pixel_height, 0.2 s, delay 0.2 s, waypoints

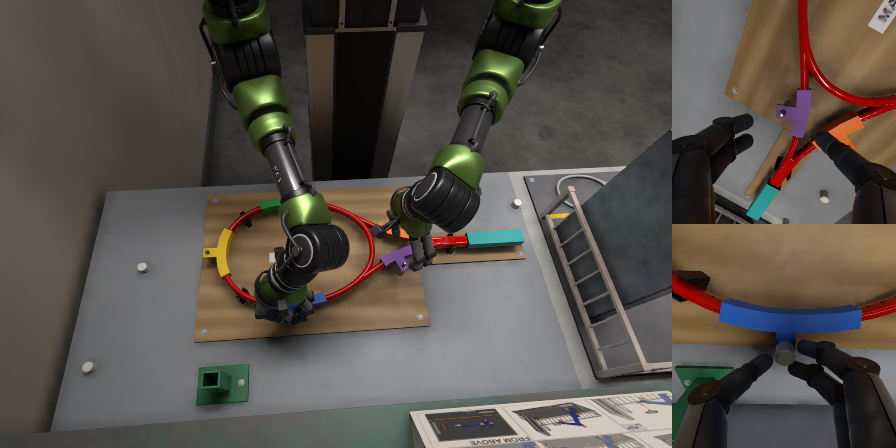R -78 758 189, 3 99 -15, 98 0 21, 19, tips 0 -20 145, 12 22 147, -12 11 145. L 160 710 318, 9 98 -15, -43 18 89, 63, tips 0 41 145, 12 -39 147, -12 -39 147. Base. Camera 825, 2 89 46, 100 -2 0

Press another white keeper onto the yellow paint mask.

R285308119500500500510t500497500i500501500m500513502 L406246115500501500501t500501500i500500500m500500500 B500500500
